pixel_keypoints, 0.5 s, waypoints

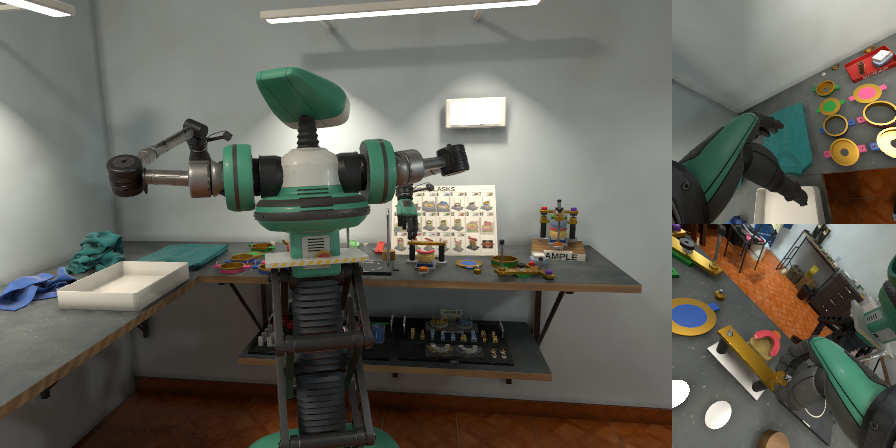R 284 42 1922, 2 98 19, 2 19 -98, 16, tips 12 30 124, 23 61 125, 5 61 125, -10 43 56, -22 42 51. L -459 -141 1816, 2 98 18, 16 18 -97, 96, tips 15 12 123, 21 -106 124, 4 -106 125, -13 -107 122, -28 -104 102. Base. Camera 523, -3 -98 -19

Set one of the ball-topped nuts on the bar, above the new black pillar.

R574470502574516498573518506t503519494i498491498m500491497r500500500l501499501 L369389500370442500373437500 B500501500
